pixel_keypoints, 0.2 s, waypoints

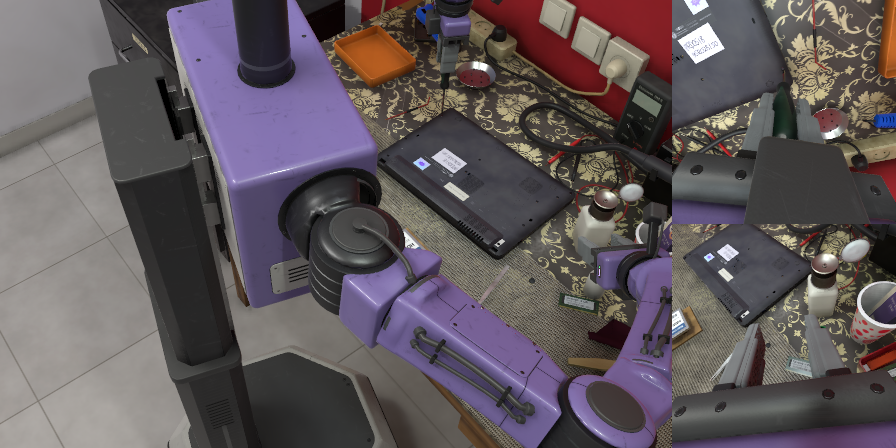R 411 34 1150, -8 -27 96, 99 -8 6, 42. L 217 -321 1459, 1 63 78, -13 -77 62, 23. Base. Camera 1096, -1 -63 -78

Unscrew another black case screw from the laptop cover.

L616176502611250496606258507 B500500500
